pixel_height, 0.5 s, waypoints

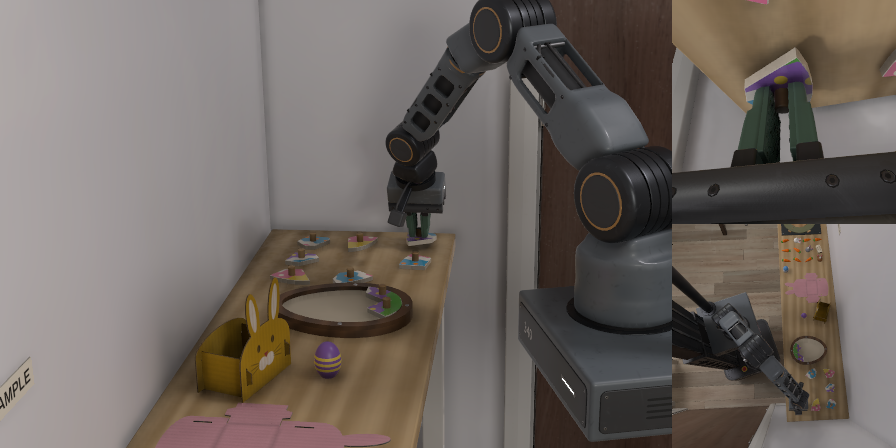R 128 651 1901, 8 94 34, -98 0 22, 11. Base. Camera 690, -1 32 95, 100 3 0

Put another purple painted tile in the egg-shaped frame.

R401221084499432499489 B500500500
